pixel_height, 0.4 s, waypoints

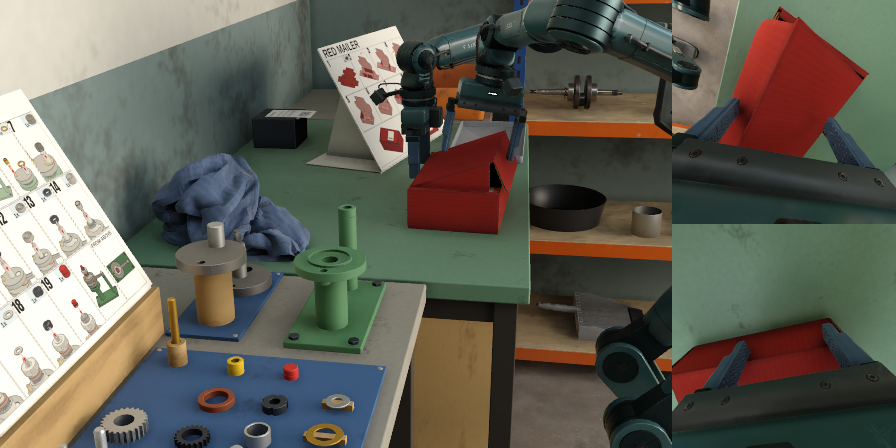R 152 454 1564, 3 100 -2, 27 1 96, 95. L 248 396 1461, -18 98 0, -98 -18 1, 110. Base. Camera 523, -1 34 94, 100 3 0

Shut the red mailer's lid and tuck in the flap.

R419164069500499500500 L471136147507499499500 B500500500
